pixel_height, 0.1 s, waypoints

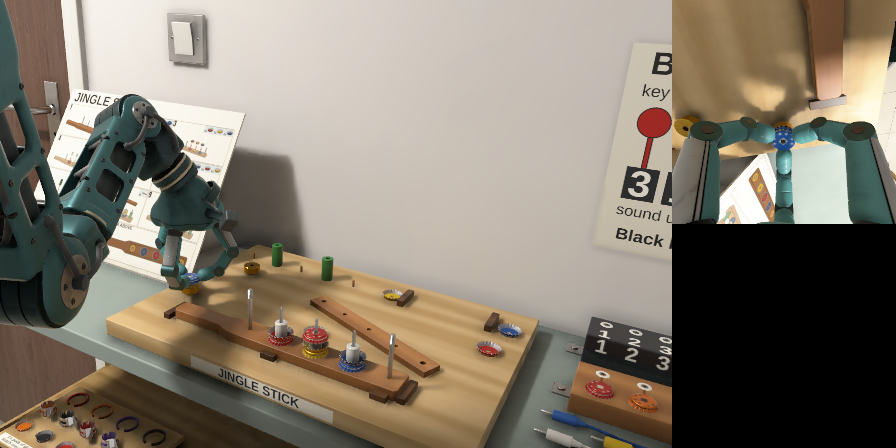R -196 370 777, 0 100 0, -94 0 -34, 22, tips 0 -20 136, 16 9 136, -16 9 136. Base. Camera 414, 2 33 95, 100 -5 0

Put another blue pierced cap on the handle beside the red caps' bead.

R188277051500499499485t500505498i492496495m508496495 B500500500
